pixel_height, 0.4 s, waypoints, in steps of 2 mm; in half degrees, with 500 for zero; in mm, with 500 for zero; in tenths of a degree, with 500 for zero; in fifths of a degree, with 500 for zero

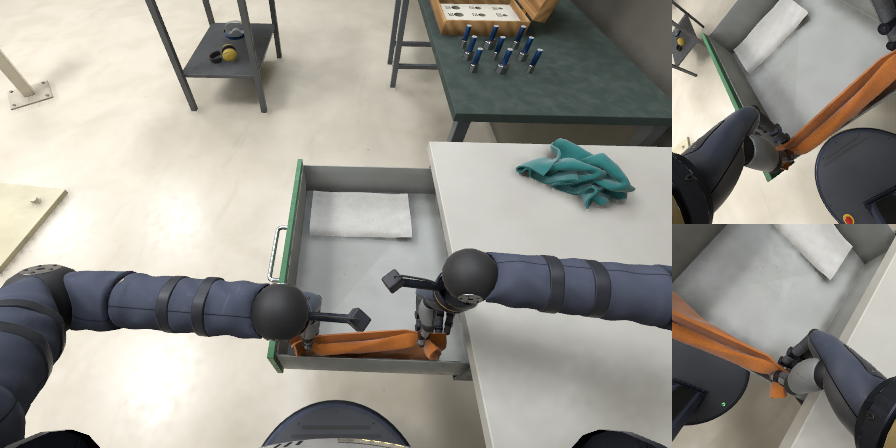R 168 613 184, -3 85 -53, 4 53 84, 0, tips 22 36 125, 21 53 127, 3 47 125, -13 47 121, -27 49 110. L -49 613 178, -1 94 -34, -9 -34 -94, 3, tips 13 -35 125, 22 -51 126, 8 -54 126, -13 -49 123, -28 -49 110. Base. Head 0 54. Camera 1408, 0 81 59, 100 0 0

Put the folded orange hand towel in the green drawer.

R422335392501500500500t498541478i497474487m502492495r500501500l500500500 L310338392502500500497t508458478i496524489m498514493r500501499l500500500 B500500500 E500499
